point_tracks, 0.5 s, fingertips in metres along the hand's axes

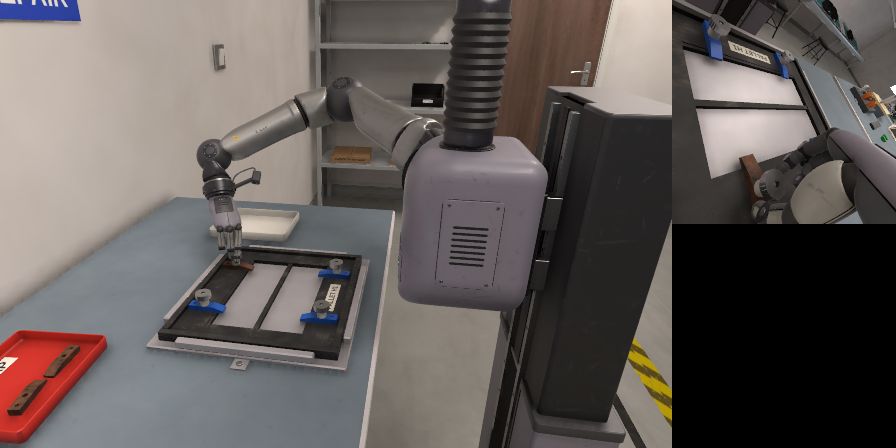R -205 58 915, -1 91 41, 34 38 -86, 20, tips 13 17 104, 13 62 105, 5 37 62, -9 34 56. Base. Camera 458, 0 -92 -40
0: (228.3, 195.9, 0.866)
1: (232.3, 247.3, 0.932)
2: (235.1, 255.9, 0.898)
3 thumb: (0.013, 0.017, 0.104)
4 index: (0.013, 0.062, 0.105)
5 middle: (0.005, 0.037, 0.062)
6 ring: (-0.009, 0.034, 0.056)
base: (0.000, 0.000, 0.000)

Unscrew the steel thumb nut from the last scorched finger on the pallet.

0: (228.8, 195.4, 0.867)
1: (241.4, 247.9, 0.929)
2: (226.6, 255.2, 0.898)
4 index: (0.013, 0.061, 0.105)
5 middle: (0.006, 0.037, 0.062)
